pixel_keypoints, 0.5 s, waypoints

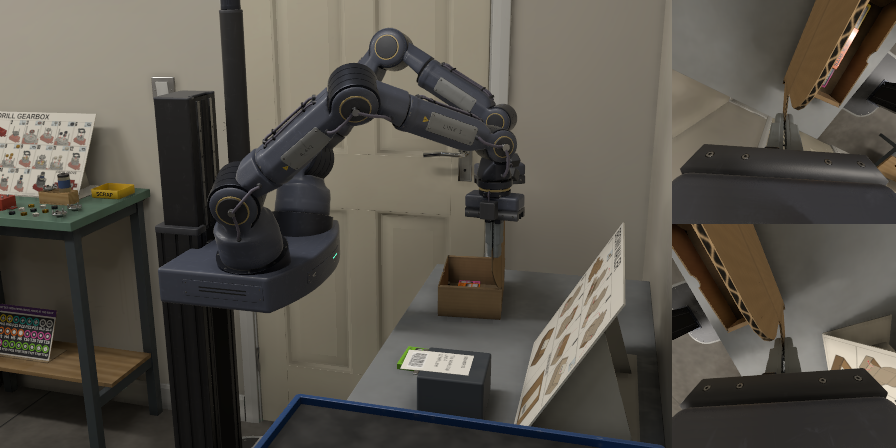R 327 55 1657, 5 96 27, 86 10 -50, 2. L 390 -26 1919, 5 96 27, -100 7 -6, 2. Base. Camera 684, -3 -96 -28

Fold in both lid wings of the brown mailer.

R637455514640536513644539512 L642417498645492495649490498 B500500500
